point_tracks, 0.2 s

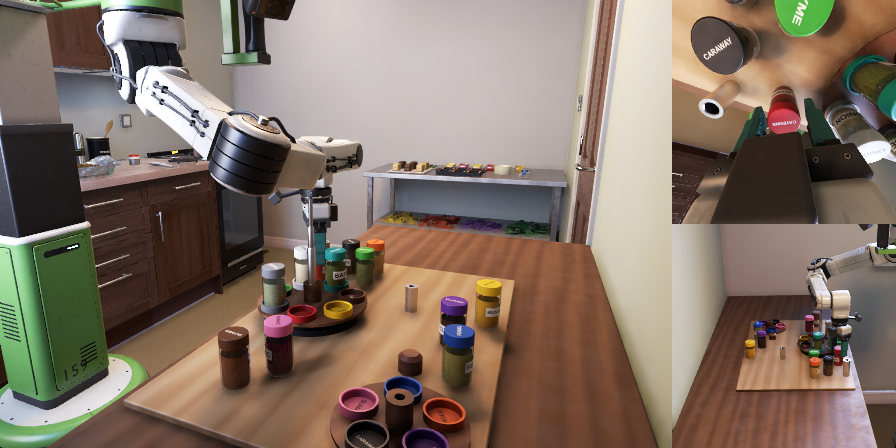R -43 69 1009, 1 97 24, 18 24 -95, 56. Base. Camera 386, -1 -97 -24
0: (314.9, 201.2, 0.980)
1: (313.6, 248.8, 1.045)
2: (318.5, 259.0, 0.973)
base: (0.000, 0.000, 0.000)

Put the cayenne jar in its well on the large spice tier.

0: (314.5, 211.7, 0.986)
1: (313.5, 258.4, 1.051)
2: (318.2, 269.3, 0.978)
